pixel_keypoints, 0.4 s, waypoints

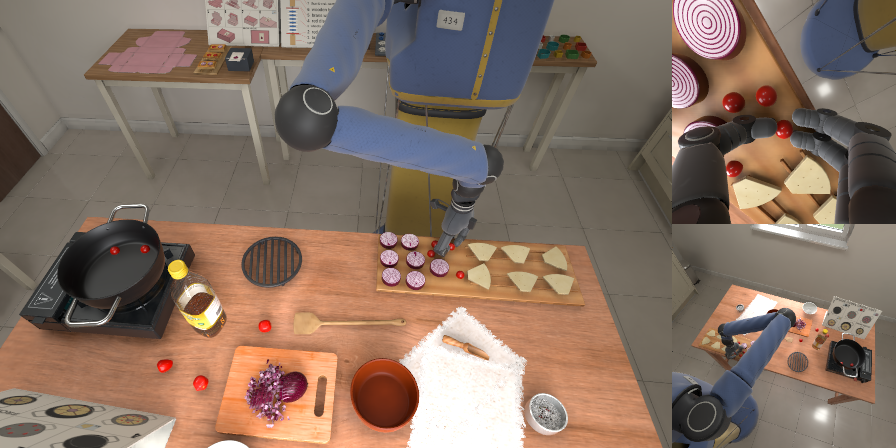R 341 67 1179, 3 64 76, 66 -59 47, 16, tips 0 -20 157, 15 19 159, -15 19 159. Base. Camera 970, -3 -64 -77

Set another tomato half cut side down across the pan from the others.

R619492497609535500614526496t500502500i500500500m500498500 B500500500
